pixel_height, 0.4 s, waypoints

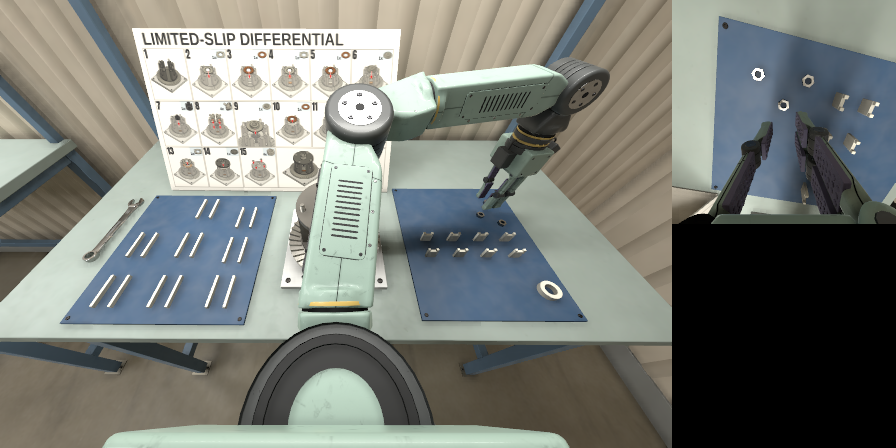R 379 383 409, -1 100 -1, 21 -1 -98, 28. Base. Head 0 50. Camera 459, 0 77 64, 100 0 0

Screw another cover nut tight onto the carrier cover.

R491198066501491499500
